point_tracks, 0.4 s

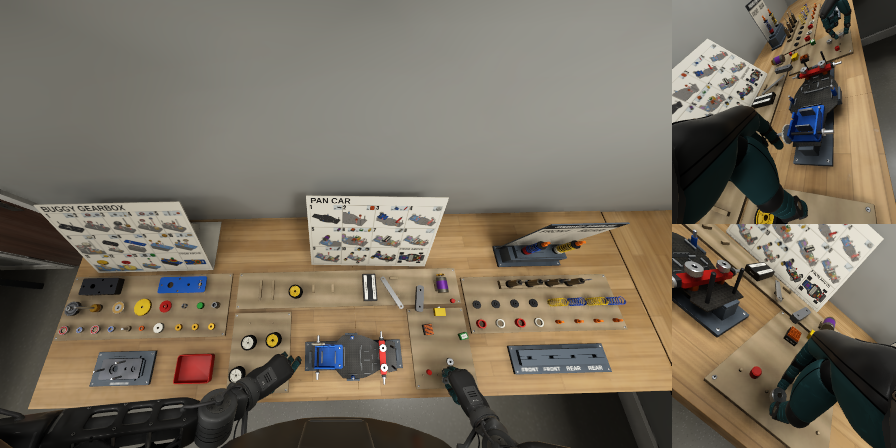R 337 473 732, 1 37 93, -15 -92 37, 8, tips 15 28 124, 16 59 126, 7 44 70, -10 40 62. L -144 408 675, 0 36 93, -82 54 -21, 48, tips 15 -3 125, 15 -90 126, 6 -43 74, -10 -40 66. Base. Head 0 69. Camera 887, 0 -36 -93
0: (464.9, 389.0, 0.620)
1: (447.1, 383.8, 0.727)
2: (444.1, 373.0, 0.737)
3: (0.015, 0.028, 0.124)
4: (0.016, 0.059, 0.126)
5: (0.007, 0.044, 0.070)
6: (-0.010, 0.040, 0.062)
10: (273.6, 378.8, 0.563)
11: (273.2, 376.5, 0.668)
12: (294.1, 360.4, 0.682)
13: (0.015, -0.003, 0.125)
14: (0.015, -0.090, 0.126)
15: (0.006, -0.043, 0.074)
16: (-0.010, -0.040, 0.066)
base: (0.000, 0.000, 0.000)
head: (-0.002, 1.201)

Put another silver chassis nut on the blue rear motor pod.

0: (439.8, 384.1, 0.581)
1: (424.8, 377.5, 0.688)
2: (422.2, 369.7, 0.696)
3: (0.016, 0.038, 0.122)
4: (0.018, 0.049, 0.122)
5: (0.007, 0.044, 0.065)
6: (-0.010, 0.041, 0.057)
10: (273.6, 378.8, 0.563)
11: (273.1, 376.5, 0.668)
12: (294.1, 360.3, 0.682)
head: (-0.005, 1.201)
